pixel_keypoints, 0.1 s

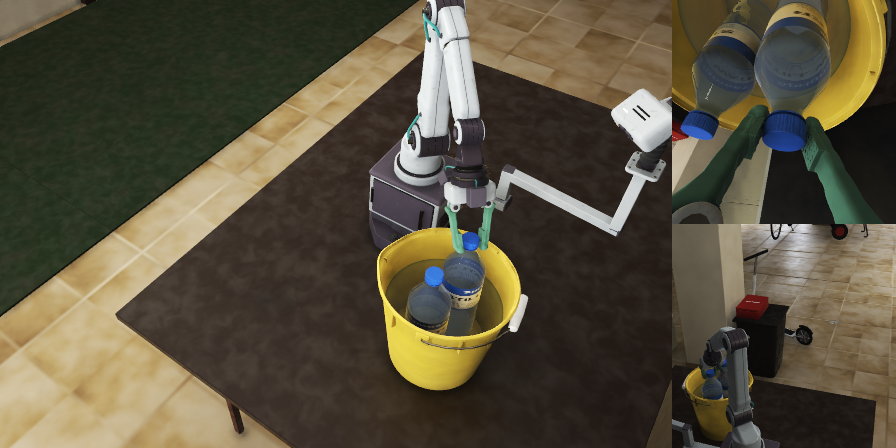R 261 36 1162, 8 94 32, 99 -12 10, 30. Camera 1964, -1 -68 -73

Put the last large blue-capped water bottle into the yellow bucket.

R631443507622533507640529506
